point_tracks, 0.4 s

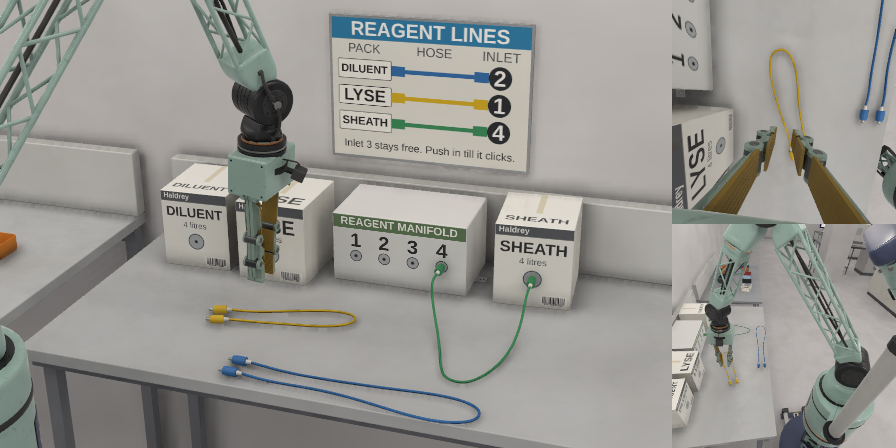R -143 79 2145, -3 90 43, -42 37 -83, 31. Base. Camera 1909, -2 -92 -39
0: (260.7, 207.3, 2.094)
1: (266.7, 259.0, 2.166)
2: (254.1, 269.7, 2.124)
base: (0.000, 0.000, 0.000)

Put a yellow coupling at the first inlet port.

0: (226.9, 218.7, 2.109)
1: (228.2, 270.3, 2.180)
2: (222.8, 281.6, 2.134)
